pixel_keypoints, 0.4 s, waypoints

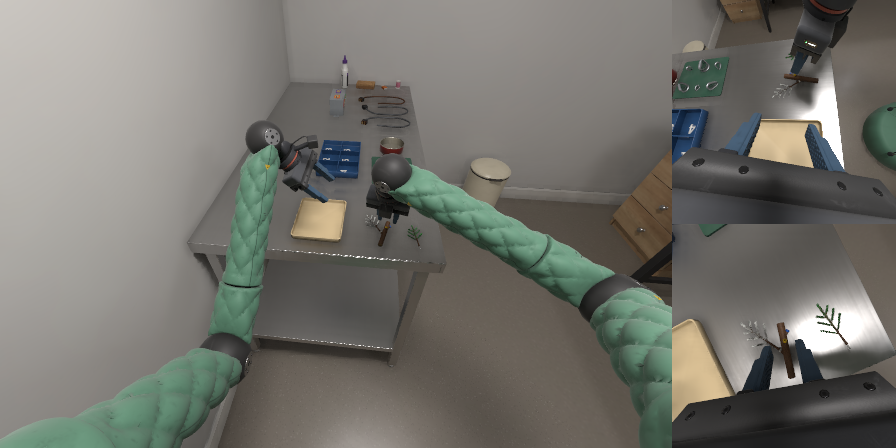R 149 -19 834, 12 45 89, 94 24 -25, 32. L -27 -99 803, 67 47 57, -23 86 -45, 62. Camera 633, 0 -72 -69

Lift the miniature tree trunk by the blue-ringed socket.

R552470568 L457406499
